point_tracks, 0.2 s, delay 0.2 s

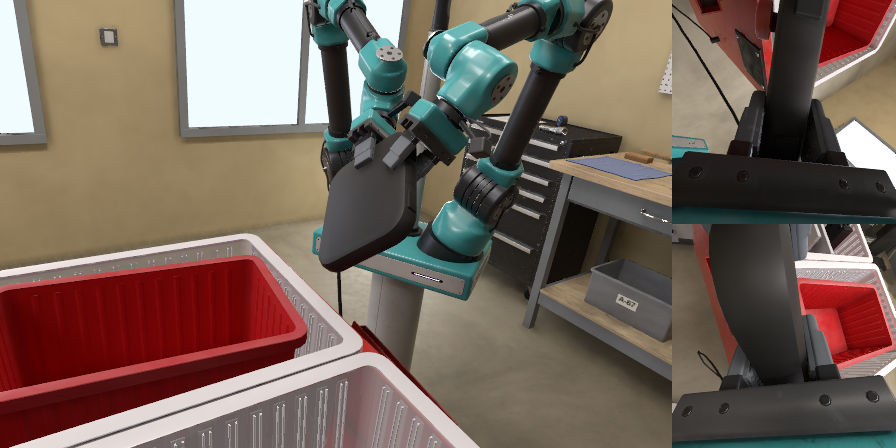R 65 -103 847, -14 77 -62, -71 -52 -48, 34. L 107 -91 772, -65 74 16, -70 -52 -48, 34. Camera 618, 8 -92 -38
0: (377.5, 122.4, 0.921)
1: (381.5, 174.0, 0.860)
2: (361.4, 156.6, 0.834)
10: (452.0, 109.8, 0.753)
11: (390.1, 157.5, 0.759)
12: (411.3, 176.7, 0.785)

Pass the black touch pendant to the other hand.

0: (396.5, 105.9, 0.883)
1: (384.5, 158.9, 0.832)
2: (376.8, 152.0, 0.822)
10: (464.8, 111.6, 0.712)
11: (399.2, 159.4, 0.748)
12: (407.0, 167.1, 0.758)
